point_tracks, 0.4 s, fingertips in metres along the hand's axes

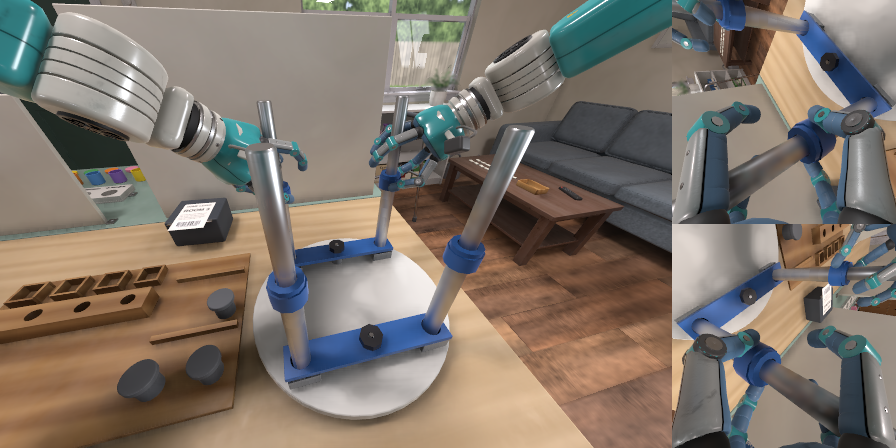R 88 -101 404, -74 45 50, -33 -89 31, 64, tips 0 -39 123, 38 0 123, 0 39 123, -39 0 124. L -89 -77 372, 46 17 87, 30 90 -33, 63, tips 0 39 123, 38 0 123, 0 -38 123, -39 0 124. Base. Head -8 36. Camera 1168, 0 -81 -59
0: (451.2, 121.4, 0.345)
1: (394.1, 186.3, 0.391)
2: (375.2, 148.1, 0.417)
3 thumb: (0.000, -0.039, 0.123)
4 index: (0.038, 0.000, 0.123)
5 middle: (0.000, 0.039, 0.123)
6 ring: (-0.039, 0.000, 0.124)
10: (213.5, 141.2, 0.267)
11: (286.9, 198.1, 0.358)
12: (275.7, 156.2, 0.385)
13 thumb: (0.000, 0.039, 0.123)
14 index: (0.038, 0.000, 0.123)
15 middle: (0.000, -0.038, 0.123)
16 ring: (-0.039, 0.000, 0.124)
base: (0.000, 0.000, 0.000)
head: (-0.138, 0.629)

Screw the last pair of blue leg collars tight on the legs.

0: (442.4, 117.2, 0.372)
1: (401.2, 185.6, 0.394)
2: (370.0, 150.8, 0.405)
5 middle: (0.000, 0.038, 0.123)
10: (228.7, 145.2, 0.259)
11: (292.1, 196.3, 0.365)
12: (268.4, 157.3, 0.383)
16 ring: (-0.038, 0.000, 0.123)
